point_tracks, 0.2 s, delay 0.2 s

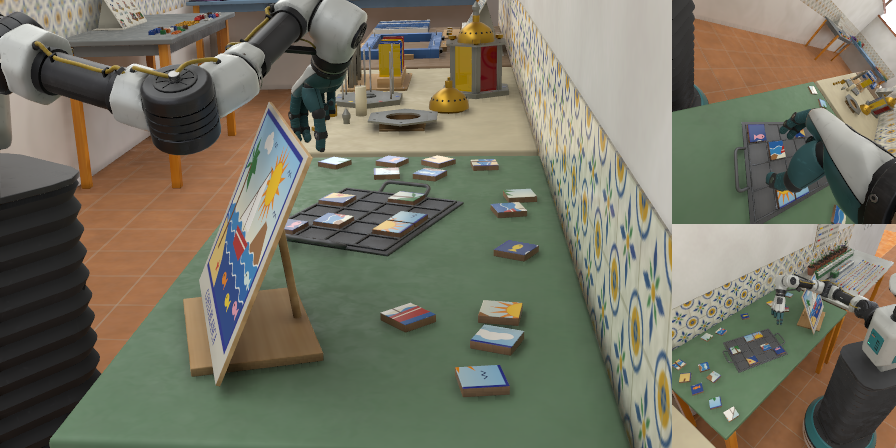R -42 -143 1585, 4 95 31, -40 -27 88, 64, tips 15 7 124, 24 86 125, 6 86 126, -10 40 66, -21 39 59. Base. Camera 1341, -4 -95 -31
0: (306.6, 66.6, 1.549)
1: (319.8, 142.7, 1.549)
2: (301.0, 133.5, 1.622)
3: (0.015, 0.007, 0.124)
4: (0.024, 0.086, 0.125)
5: (0.006, 0.086, 0.126)
6: (-0.010, 0.040, 0.066)
7: (-0.021, 0.039, 0.059)
base: (0.000, 0.000, 0.000)

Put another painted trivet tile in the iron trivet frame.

0: (306.9, 66.6, 1.549)
1: (320.0, 142.8, 1.549)
2: (301.3, 133.5, 1.622)
3: (0.015, 0.008, 0.124)
7: (-0.021, 0.040, 0.059)
base: (-0.029, -0.072, -0.060)
